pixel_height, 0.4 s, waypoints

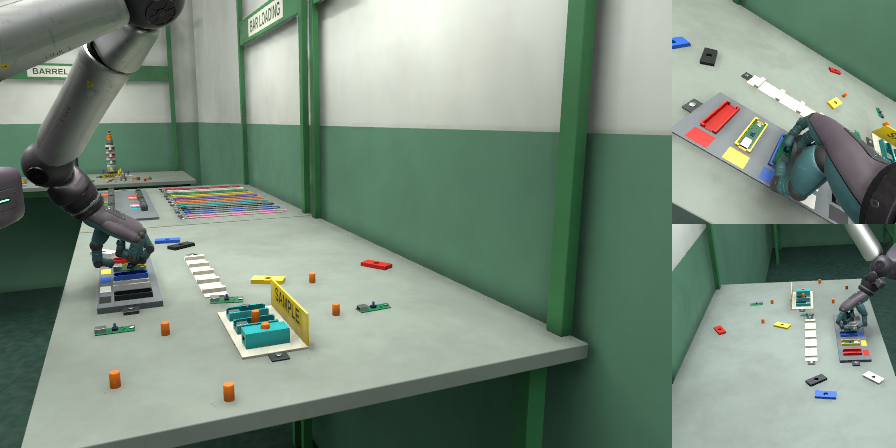R -401 273 1002, -13 98 18, 90 4 43, 15, tips 17 25 107, 17 67 108, 7 44 63, -10 42 56, -22 42 51. Base. Camera 302, 0 19 98, 100 1 0

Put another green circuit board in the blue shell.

R123267029500500500485t500505498i501492497m500500500r500500500l501500500 B500500500
